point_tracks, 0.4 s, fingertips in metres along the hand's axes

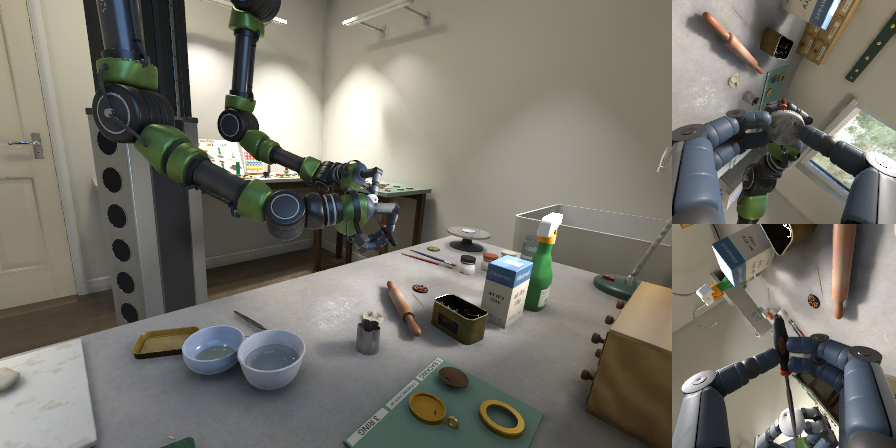R 115 24 677, 73 39 57, -64 68 36, 5, tips 0 -12 128, 12 11 130, -12 10 130. L 85 -55 779, 32 64 -70, 56 -73 -40, 28, tips 0 23 128, 12 -21 131, -12 -22 131. Base. Camera 360, 5 -97 -25
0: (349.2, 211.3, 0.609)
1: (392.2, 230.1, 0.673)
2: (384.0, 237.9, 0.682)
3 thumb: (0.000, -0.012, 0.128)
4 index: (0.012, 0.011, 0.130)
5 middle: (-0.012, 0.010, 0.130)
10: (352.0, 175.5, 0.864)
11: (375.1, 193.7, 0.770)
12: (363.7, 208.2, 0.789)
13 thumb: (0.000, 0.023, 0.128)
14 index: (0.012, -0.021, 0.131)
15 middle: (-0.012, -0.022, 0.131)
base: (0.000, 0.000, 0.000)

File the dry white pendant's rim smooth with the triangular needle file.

0: (349.8, 218.9, 0.584)
1: (393.5, 238.7, 0.649)
2: (386.7, 245.0, 0.656)
3 thumb: (0.000, -0.004, 0.123)
4 index: (0.012, 0.002, 0.124)
5 middle: (-0.012, 0.002, 0.125)
10: (352.0, 175.5, 0.863)
11: (368.9, 195.9, 0.768)
12: (369.8, 205.8, 0.791)
13 thumb: (0.000, 0.010, 0.122)
14 index: (0.012, -0.012, 0.126)
15 middle: (-0.012, -0.012, 0.127)
